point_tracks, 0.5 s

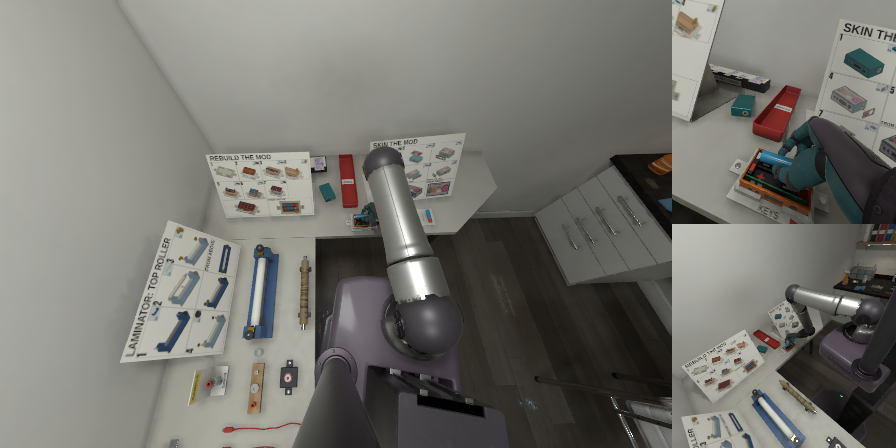R 128 -39 1034, -48 24 84, -5 -97 25, 5, tips 16 32 124, 16 61 126, 7 44 66, -10 42 58, -22 41 53. Base. Camera 1769, 0 -45 -89
0: (379.5, 206.5, 0.933)
1: (362.9, 217.1, 1.031)
2: (362.5, 211.9, 1.037)
3: (0.016, 0.032, 0.124)
4: (0.016, 0.061, 0.126)
5: (0.007, 0.044, 0.066)
6: (-0.010, 0.042, 0.058)
7: (-0.022, 0.041, 0.053)
base: (0.000, 0.000, 0.000)

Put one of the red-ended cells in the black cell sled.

0: (380.3, 206.9, 0.937)
1: (362.7, 216.8, 1.033)
2: (362.4, 212.6, 1.038)
3: (0.016, 0.038, 0.123)
4: (0.017, 0.055, 0.124)
7: (-0.021, 0.041, 0.053)
